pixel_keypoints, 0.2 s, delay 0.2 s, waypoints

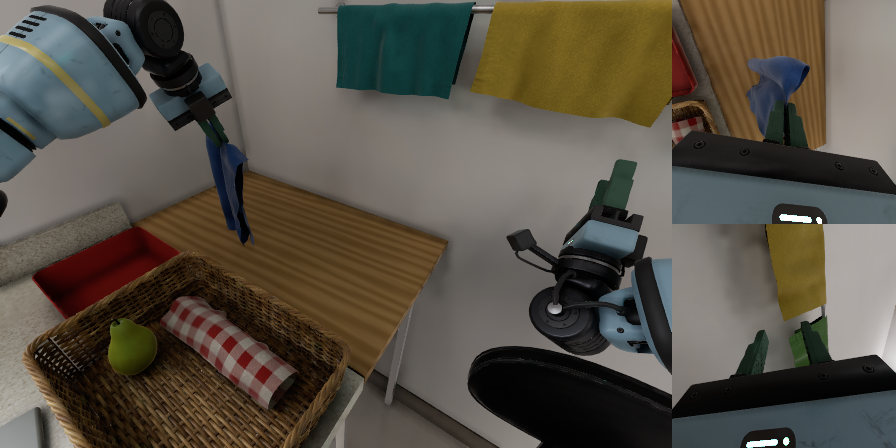R 386 -61 414, 44 -88 19, -35 -36 -86, 45. L -227 -167 581, 14 47 87, 79 -59 19, 4. Base. Head 10 35. Camera 1392, 0 -82 -57

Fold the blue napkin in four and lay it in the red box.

R751547498765448500786413500 L316303536361368537355378538 B500500500 E500499
